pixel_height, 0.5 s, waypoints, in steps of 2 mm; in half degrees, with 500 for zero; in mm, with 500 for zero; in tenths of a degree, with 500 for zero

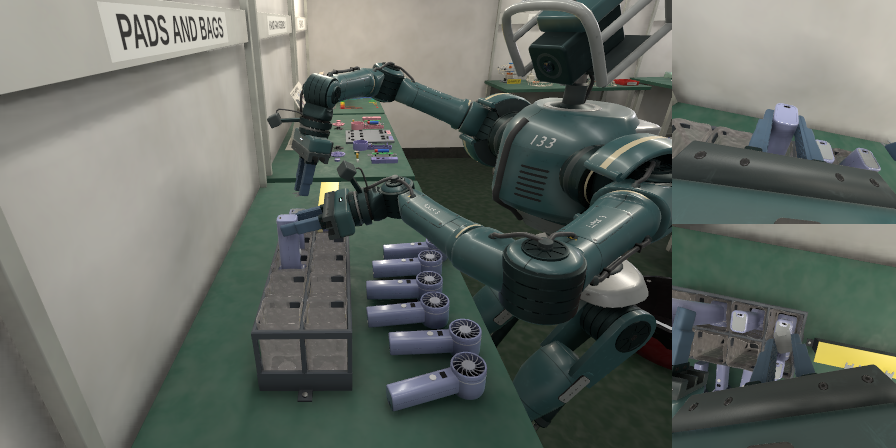R -82 326 828, -24 96 -10, -39 0 92, 22. L -94 336 668, -97 25 1, 1 0 100, 29. Base. Camera 1351, -1 45 89, 100 2 0

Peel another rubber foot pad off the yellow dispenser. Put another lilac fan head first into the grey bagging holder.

R293205511500527500494 L291249480500500500491 B500500500
